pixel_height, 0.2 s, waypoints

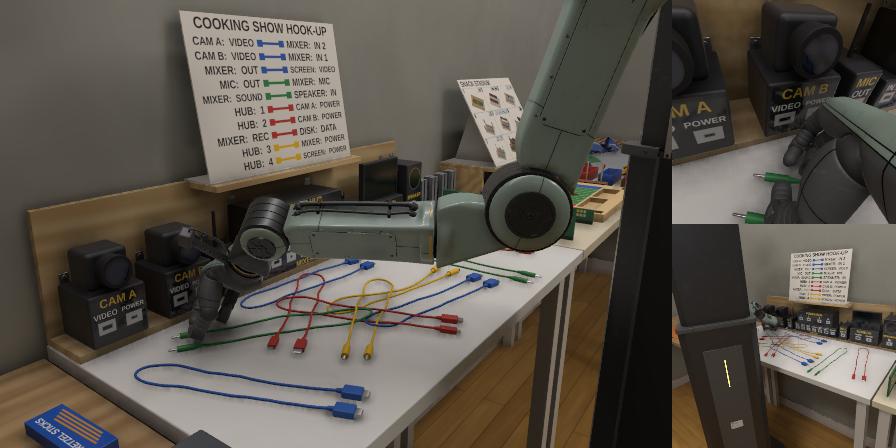R -238 418 827, -43 89 -13, -20 5 98, 9, tips 22 36 129, 23 77 131, 8 52 90, -13 48 80. Base. Camera 426, 0 27 96, 100 1 0

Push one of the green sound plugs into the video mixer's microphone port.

R192335002500500500501t500500500i500500500m500500499r500500500
